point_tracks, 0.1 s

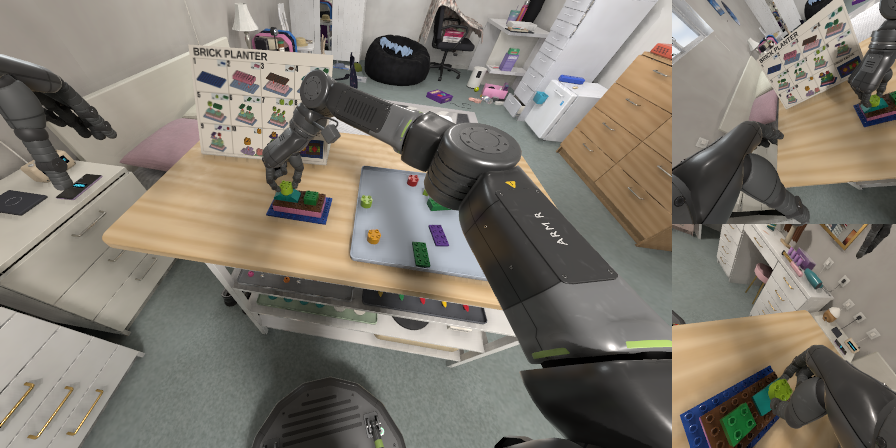R -125 -96 563, -4 64 77, -94 25 -25, 14, tips 16 27 124, 16 66 125, 7 45 63, -10 43 56, -22 41 51. L -342 -97 306, -3 64 77, 20 76 -62, 96, tips 15 12 123, 21 -106 124, 4 -106 125, -13 -107 122, -28 -104 102. Base. Head -11 40. Camera 448, 4 -64 -77
0: (277.3, 140.8, 0.470)
1: (291.6, 183.4, 0.567)
2: (278.2, 186.2, 0.559)
3: (0.016, 0.027, 0.124)
4: (0.016, 0.066, 0.125)
5: (0.007, 0.045, 0.063)
6: (-0.010, 0.043, 0.056)
7: (-0.022, 0.041, 0.051)
10: (-20.8, 40.0, 0.214)
11: (59.7, 178.5, 0.270)
12: (102.6, 130.0, 0.342)
13: (0.015, 0.012, 0.123)
14: (0.021, -0.106, 0.124)
15: (0.004, -0.106, 0.125)
16: (-0.013, -0.107, 0.122)
17: (-0.028, -0.104, 0.102)
base: (0.000, 0.000, 0.000)
head: (-0.201, 0.701)

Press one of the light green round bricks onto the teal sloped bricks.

0: (277.8, 145.2, 0.478)
1: (289.4, 187.1, 0.573)
2: (281.5, 188.8, 0.568)
3: (0.020, 0.063, 0.109)
4: (0.021, 0.032, 0.109)
6: (-0.010, 0.043, 0.055)
7: (-0.021, 0.041, 0.052)
10: (-19.7, 40.4, 0.215)
11: (60.2, 178.4, 0.271)
12: (103.0, 130.2, 0.343)
head: (-0.198, 0.701)
